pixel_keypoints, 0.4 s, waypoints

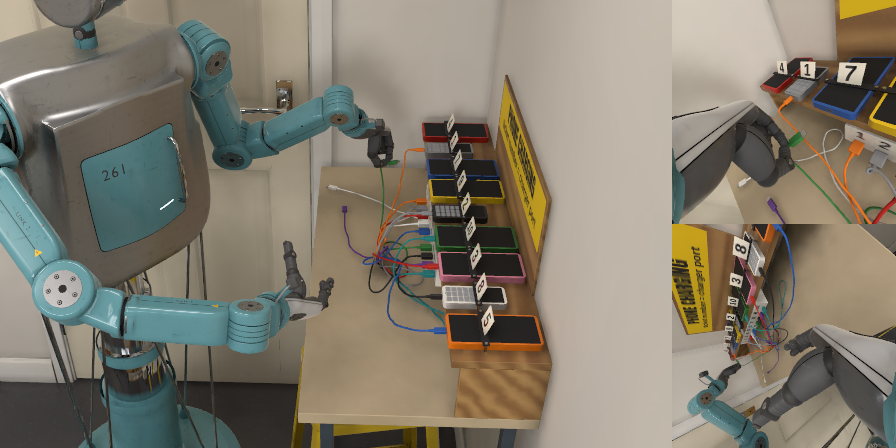R -50 76 1442, 7 -72 69, 58 59 56, 96, tips 15 -12 123, 21 106 124, 4 106 125. L 116 -134 1859, 27 86 42, -42 50 -76, 0, tips 16 -40 106, 19 -53 108, 6 -45 63. Base. Camera 1072, 0 -83 -56

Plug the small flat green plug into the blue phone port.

R465642500t500500500 L549354491563424498562417498t504482488i504517487m500500501 B500500500
